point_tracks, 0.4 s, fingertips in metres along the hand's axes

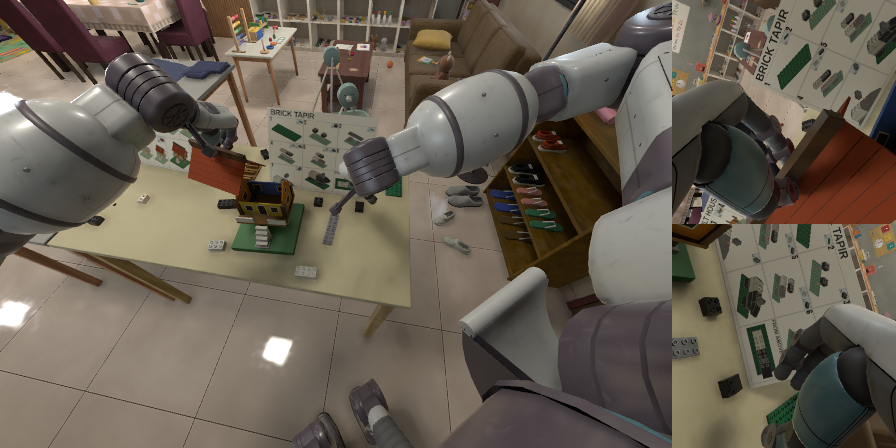R 84 -95 643, 41 34 85, -45 -73 51, 50, tips 22 23 153, 33 93 154, 9 93 155. L -318 -203 601, -45 32 83, -44 73 -52, 6, tips 21 -45 153, 34 -71 154, 9 -70 155. Base. Head -30 55. Camera 651, 0 -57 -82
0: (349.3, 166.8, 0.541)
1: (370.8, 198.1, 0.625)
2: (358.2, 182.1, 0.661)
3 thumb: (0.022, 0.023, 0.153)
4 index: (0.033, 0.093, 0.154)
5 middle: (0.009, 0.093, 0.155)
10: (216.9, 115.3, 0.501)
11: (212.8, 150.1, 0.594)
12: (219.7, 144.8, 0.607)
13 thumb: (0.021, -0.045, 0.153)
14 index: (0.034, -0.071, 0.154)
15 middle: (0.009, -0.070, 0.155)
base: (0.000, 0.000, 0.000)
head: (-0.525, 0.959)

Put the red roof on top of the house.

0: (349.4, 166.7, 0.541)
1: (370.8, 198.0, 0.625)
2: (358.2, 182.0, 0.660)
4 index: (0.033, 0.094, 0.154)
10: (257.8, 123.7, 0.500)
11: (245.9, 160.2, 0.587)
12: (249.2, 155.4, 0.598)
13 thumb: (0.022, -0.063, 0.147)
14 index: (0.032, -0.063, 0.151)
15 middle: (0.008, -0.058, 0.149)
